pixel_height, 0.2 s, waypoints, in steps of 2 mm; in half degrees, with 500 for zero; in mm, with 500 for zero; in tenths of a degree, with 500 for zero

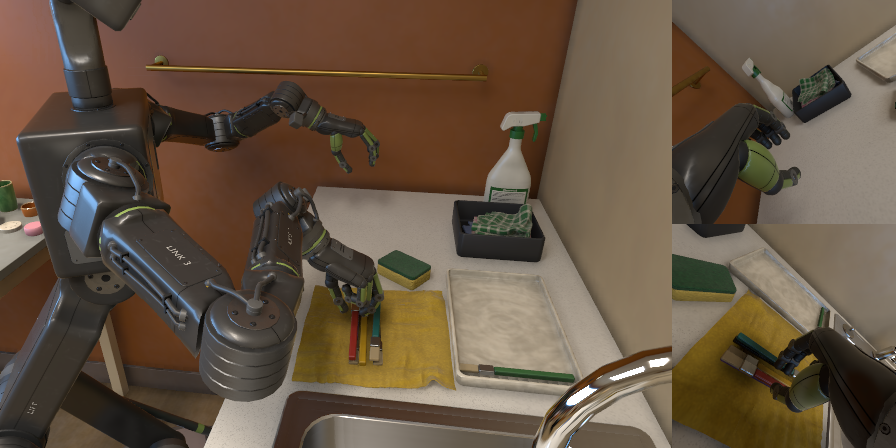R 33 521 701, 6 100 -1, 99 -6 -8, 18, tips 15 31 124, 23 63 125, 6 64 125, -10 40 64, -22 40 59. L 58 416 1112, 35 94 0, -94 35 1, 41, tips 15 -19 124, 21 -75 125, 4 -75 125, -13 -76 122, -28 -77 109. Base. Camera 1483, 0 46 89, 100 0 0

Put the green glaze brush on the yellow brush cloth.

R362303484500491501540t500475500i500524500m500523500r500501502l501499501 L359163533500500500501t500500500i500500500m500500500r500500500l500500500 B500500500
